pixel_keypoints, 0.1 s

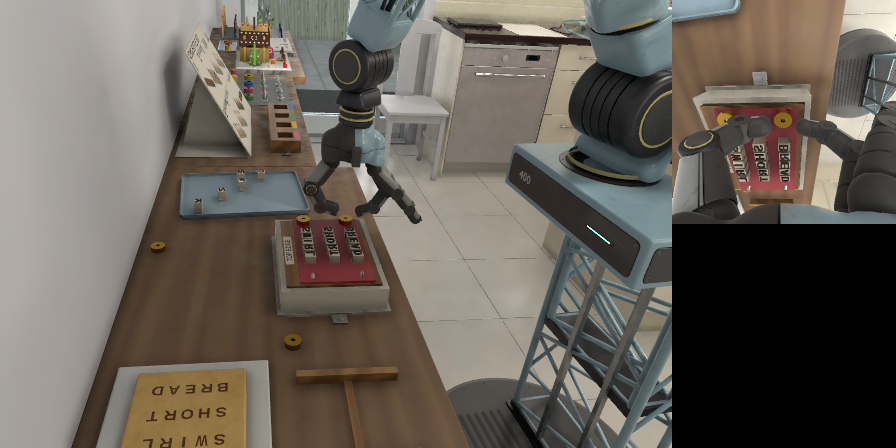R 20 -21 1012, -8 87 48, 100 4 9, 29, tips 0 -28 157, 30 123 159, 0 25 160, -30 124 157. Base. Camera 545, 7 -87 -48

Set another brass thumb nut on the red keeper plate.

R516371484497462485526464486t500500500i500502498m500500500r500500500 B500500500
